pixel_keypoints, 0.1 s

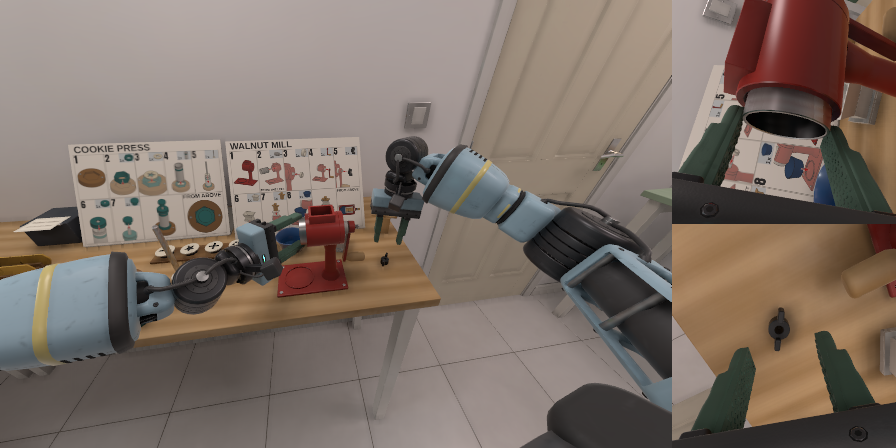R 132 35 571, -8 86 50, -99 -10 3, 46. L -86 17 490, 59 -38 72, 3 89 45, 58. Base. Camera 434, 0 -83 -55

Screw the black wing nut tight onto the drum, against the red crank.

R559457497564520507539519508 L415550501463529495460488504 B500500500
